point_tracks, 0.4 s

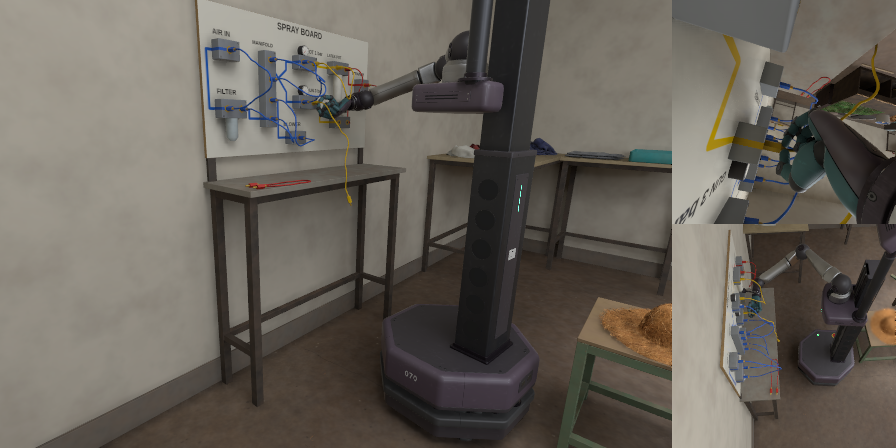R -73 -481 1571, -80 -32 -51, -20 94 -27, 0, tips 16 37 106, 20 54 107, 7 44 68, -10 42 60, -21 41 55. Base. Camera 996, 2 -97 -25
0: (340.8, 114.3, 1.632)
1: (317.1, 98.3, 1.574)
2: (316.0, 102.7, 1.569)
3: (0.016, 0.037, 0.106)
4: (0.020, 0.054, 0.107)
5: (0.007, 0.044, 0.068)
6: (-0.010, 0.042, 0.060)
7: (-0.021, 0.041, 0.055)
base: (0.000, 0.000, 0.000)

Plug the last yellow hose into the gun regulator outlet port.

0: (341.7, 115.0, 1.636)
1: (318.5, 97.2, 1.580)
2: (316.5, 105.2, 1.571)
3: (0.018, 0.024, 0.107)
4: (0.017, 0.067, 0.107)
5: (0.006, 0.044, 0.074)
6: (-0.010, 0.040, 0.066)
7: (-0.021, 0.039, 0.059)
